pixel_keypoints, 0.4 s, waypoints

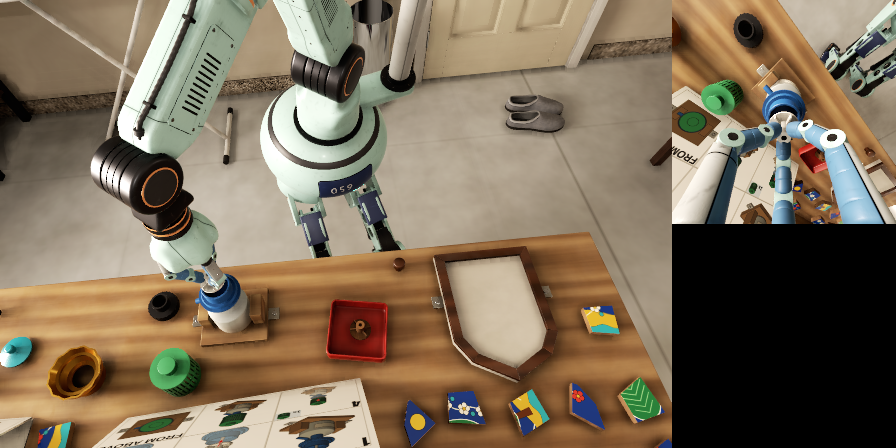R -211 81 701, 6 55 83, 93 -34 16, 9, tips 0 -12 146, 10 6 146, -13 7 146. Base. Camera 810, -6 -55 -83

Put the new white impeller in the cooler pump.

R346519509366578509378572507t500514493i481492489m518489488 B500500500
